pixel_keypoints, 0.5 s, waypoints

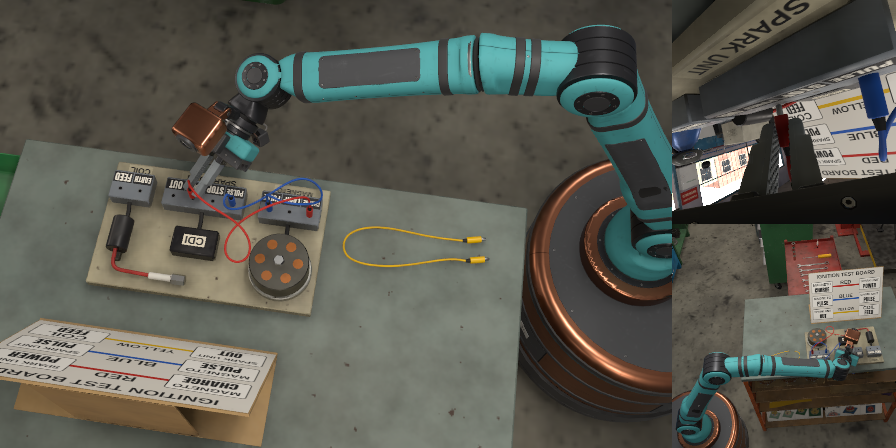R -249 -65 1497, -57 81 12, 78 58 -24, 11. Base. Camera 1436, 1 -39 -92

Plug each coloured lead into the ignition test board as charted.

R397368511357446510364455512
